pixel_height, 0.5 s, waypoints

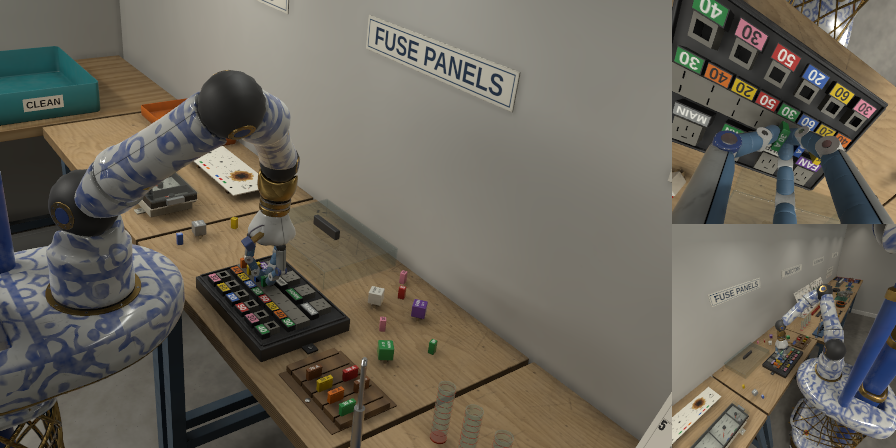R -86 806 1253, -7 100 -1, -56 -3 83, 1, tips 0 -13 145, 4 5 145, -5 5 144. Base. Camera 874, 3 48 88, 100 -7 0

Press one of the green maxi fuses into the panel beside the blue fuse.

R266281055500500500552t500537470i461475447m540475449 B500500500
